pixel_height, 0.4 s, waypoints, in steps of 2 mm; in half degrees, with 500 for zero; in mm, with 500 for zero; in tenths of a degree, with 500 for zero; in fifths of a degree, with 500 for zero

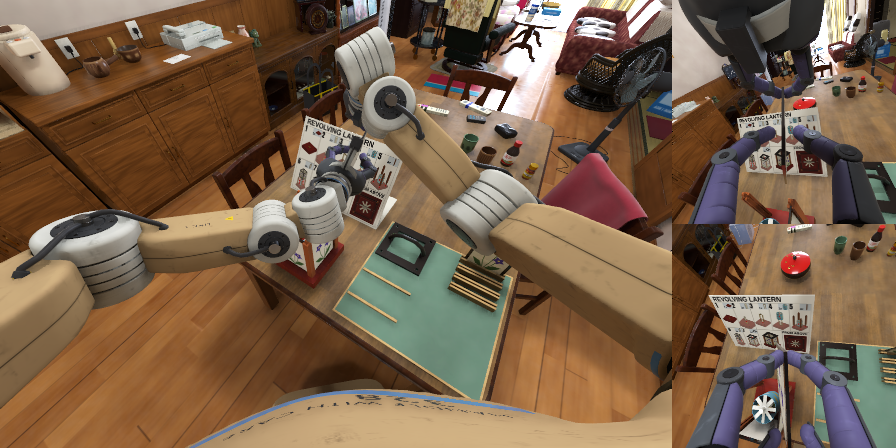R 72 326 546, 14 78 61, 87 20 -45, 0, tips 0 -6 144, 0 7 146. L 41 343 469, 28 23 93, 90 26 -34, 19, tips 0 19 146, 0 -18 147. Base. Head -9 51. Camera 1505, 0 78 63, 100 0 0

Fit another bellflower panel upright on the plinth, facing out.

R366127590t500524485i500461471 L356149579497501501483t500492500i500509500 B500500500 E500500
